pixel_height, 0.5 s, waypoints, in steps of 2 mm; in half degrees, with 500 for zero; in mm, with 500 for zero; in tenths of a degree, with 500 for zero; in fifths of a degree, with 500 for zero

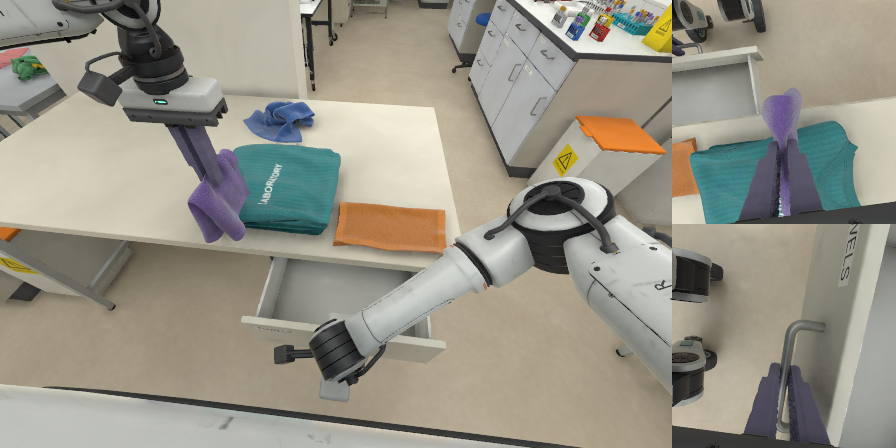R 7 630 125, 2 99 16, 11 -16 98, 11. L -229 322 365, 0 100 0, -99 0 11, 10. Base. Head 6 52. Camera 1364, 0 78 62, 100 0 0

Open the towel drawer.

R337364367498500500489 L210176521500500500496 B500500500
